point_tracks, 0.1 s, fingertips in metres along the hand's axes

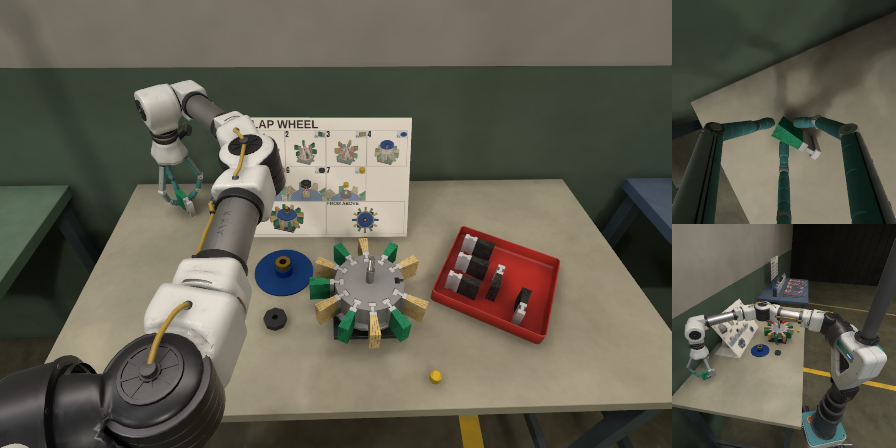R -427 -78 1105, -11 63 77, 64 64 -43, 33, tips 0 -23 200, 20 11 200, -20 11 199. Base. Camera 752, 1 -72 -69
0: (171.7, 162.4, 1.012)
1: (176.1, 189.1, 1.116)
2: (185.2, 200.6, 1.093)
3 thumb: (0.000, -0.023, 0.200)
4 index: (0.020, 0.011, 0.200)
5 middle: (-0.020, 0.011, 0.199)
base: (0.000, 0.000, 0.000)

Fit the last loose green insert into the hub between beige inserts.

0: (171.7, 162.4, 1.012)
1: (178.5, 192.1, 1.110)
2: (182.7, 197.5, 1.099)
3 thumb: (0.000, -0.015, 0.200)
4 index: (0.010, 0.006, 0.199)
5 middle: (-0.010, 0.006, 0.199)
